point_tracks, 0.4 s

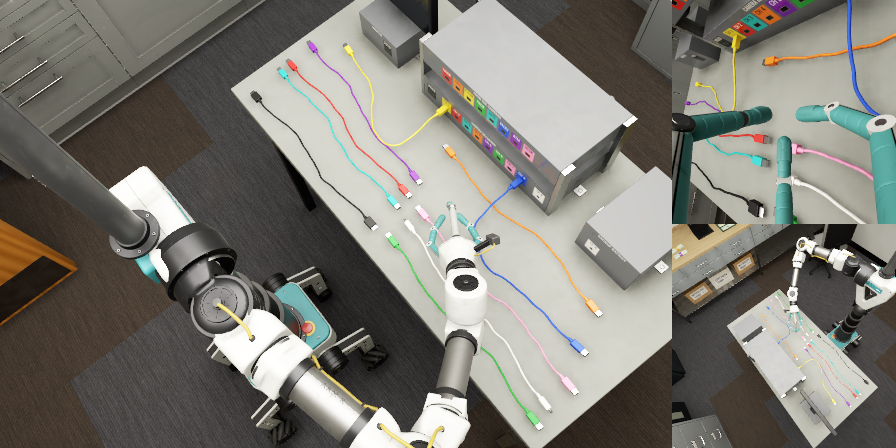R 258 -23 1417, 5 -55 83, 16 83 54, 27, tips 0 -20 200, 17 10 199, -17 10 199. Base. Camera 1428, -15 -36 -92
0: (455.1, 243.7, 1.317)
1: (448.8, 204.2, 1.404)
2: (450.0, 221.4, 1.430)
3: (0.000, -0.020, 0.200)
4: (0.017, 0.010, 0.199)
5: (-0.017, 0.010, 0.199)
base: (0.000, 0.000, 0.000)

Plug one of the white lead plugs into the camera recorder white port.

0: (449.1, 258.0, 1.327)
1: (421.0, 225.5, 1.417)
2: (427.8, 240.8, 1.442)
